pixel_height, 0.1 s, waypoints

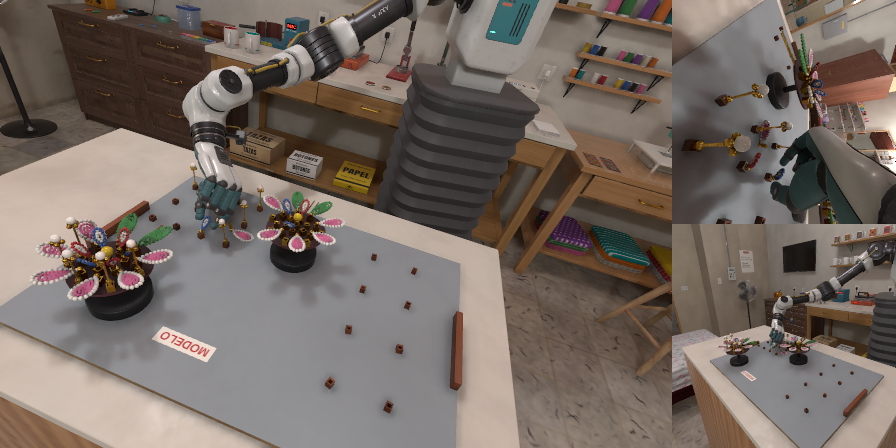R -179 428 528, -29 83 -47, 81 -5 -58, 14, tips 15 27 124, 15 67 125, 7 44 75, -10 40 66, -22 39 59. Base. Camera 475, 10 60 79, 99 -16 0

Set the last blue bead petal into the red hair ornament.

R207216050500500500499t500500500i500500500m500500500r500500500l500500500 B500500500
